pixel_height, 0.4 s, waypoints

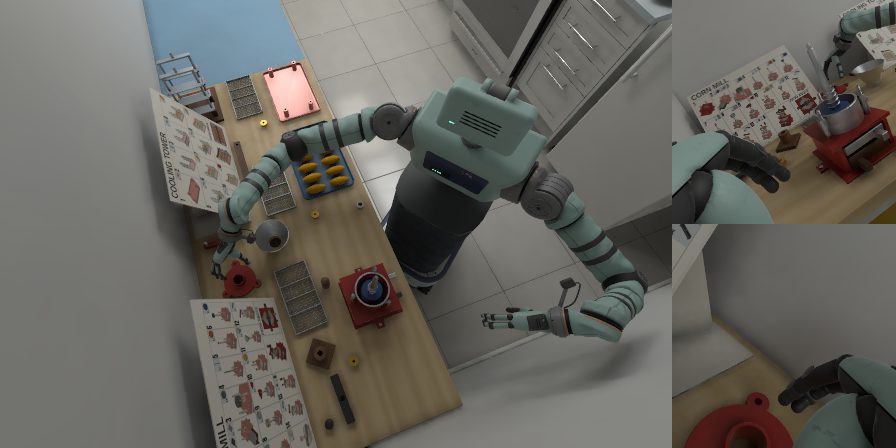R -334 982 266, 23 91 -33, -82 0 -57, 70, tips 13 -3 104, 17 77 105, 3 82 105. L 376 865 117, -32 91 27, 93 24 28, 63, tips 12 -2 105, 18 -77 106, 3 -77 105. Base. Camera 1047, -3 92 39, 100 3 0

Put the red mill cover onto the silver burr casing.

R235276035499500500476t500513500i500492500m500491500 L497313182500500500501t500500500i500499500m500500500 B500500500
